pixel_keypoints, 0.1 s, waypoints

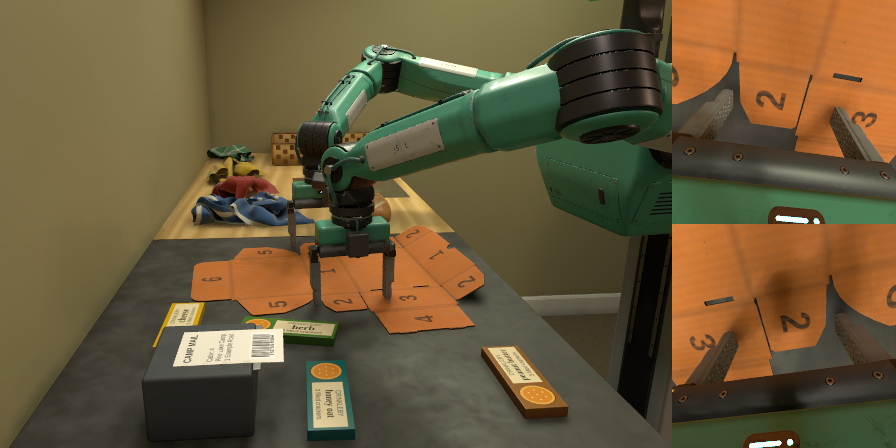R -32 32 1183, 1 96 28, -98 6 -18, 104. L 26 112 914, 1 96 28, 98 -7 19, 104. Base. Camera 382, 0 -96 -28

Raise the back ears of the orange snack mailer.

R483448503515527504453535503 L514510505553609505476621504 B500500500
